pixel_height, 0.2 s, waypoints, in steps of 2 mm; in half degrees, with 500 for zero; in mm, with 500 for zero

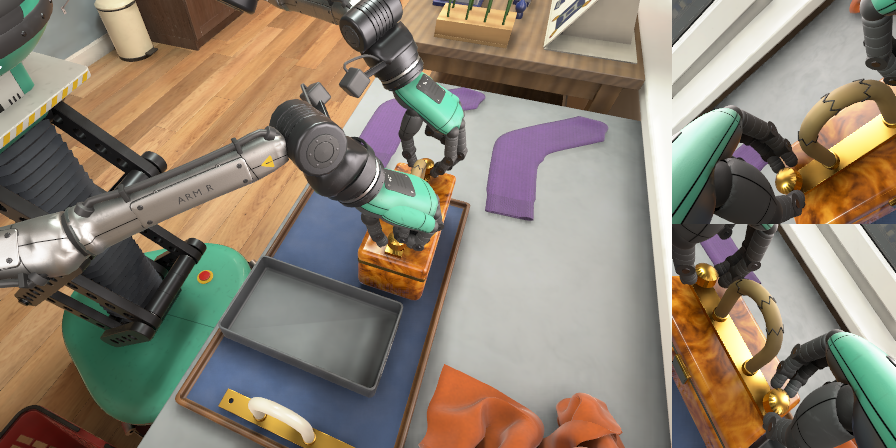R 67 420 318, 0 100 1, 99 0 16, 22, tips 16 29 124, 24 66 125, 6 66 125, -10 41 57, -22 41 52. L 127 421 460, 0 100 1, -91 0 41, 22, tips 15 -28 124, 23 -64 125, 6 -66 125, -10 -40 58, -22 -40 52. Camera 1270, -2 78 63, 100 3 0

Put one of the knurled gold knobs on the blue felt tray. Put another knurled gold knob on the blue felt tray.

R396236425500555500503t500499500i500501501m500501501r500501500l501500499 L425162424499548499504t500502500i500499501m500498500r500499499l501500500
